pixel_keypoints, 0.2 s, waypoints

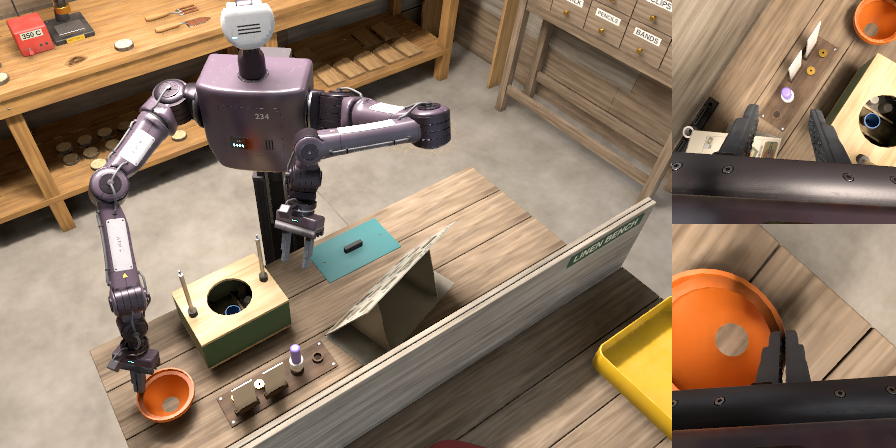R -528 437 1568, -7 89 46, -98 -15 14, 3. L -99 87 1426, -13 94 31, -88 -25 41, 49. Base. Camera 2231, -1 -68 -73

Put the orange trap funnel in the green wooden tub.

R298683490305736490300735490 L476490491460556491485565491 B500500500
